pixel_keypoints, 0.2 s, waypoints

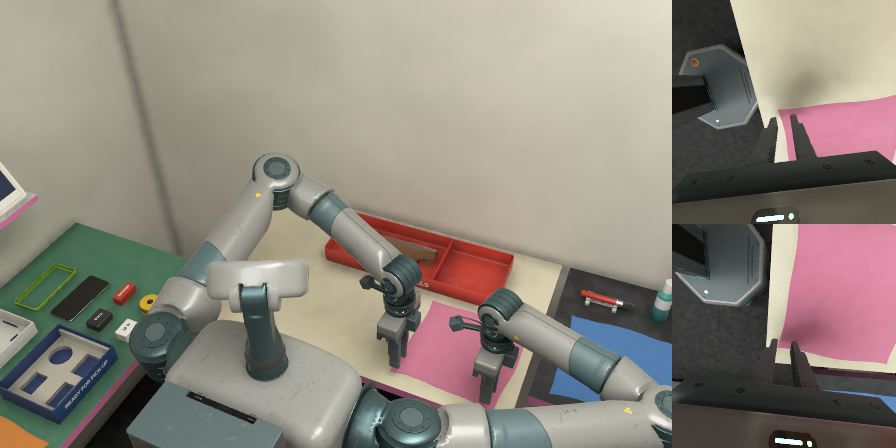R 330 365 1529, 4 76 65, 48 -58 66, 24. L 142 305 1612, 4 76 65, 48 -58 66, 24. Base. Camera 1329, -4 -76 -65

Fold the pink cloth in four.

R658697515 L562653506565694506557715506 B500500500
